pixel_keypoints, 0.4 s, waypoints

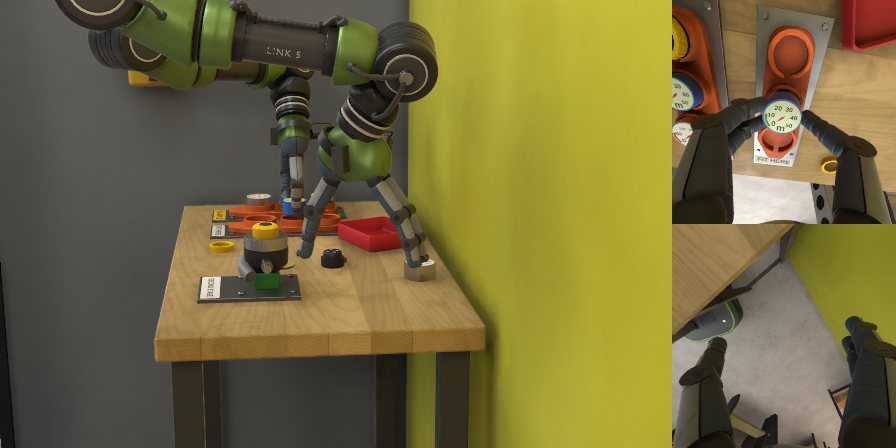R 29 31 1346, 7 97 23, 90 4 -43, 126, tips 0 -75 146, 12 74 147, -12 74 147. L -74 -44 2001, 1 97 26, 13 26 -96, 34, tips 0 25 144, 12 -25 146, -12 -25 146. Base. Camera 481, -1 -97 -23

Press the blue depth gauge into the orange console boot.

R517390500 L457387503460489507458481500t500478492i500520493m500520493 B500500500
